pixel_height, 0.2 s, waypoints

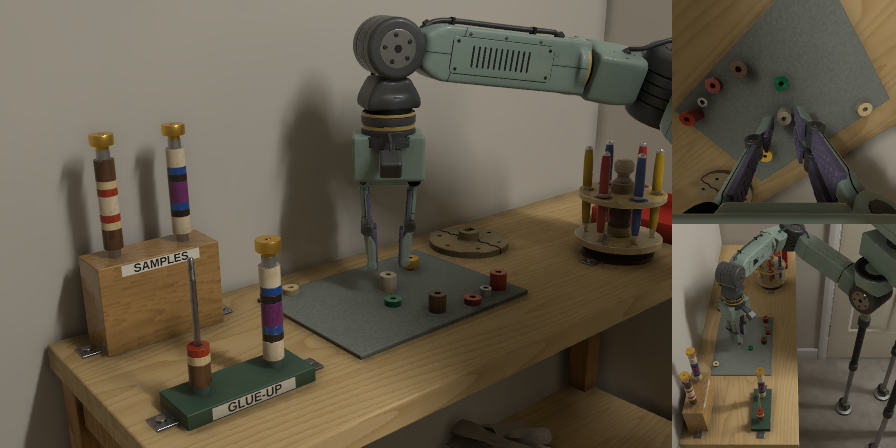R 57 317 883, 0 100 0, -100 0 3, 26. Camera 374, -1 30 95, 100 2 0

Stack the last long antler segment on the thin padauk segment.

R387254052500500500500
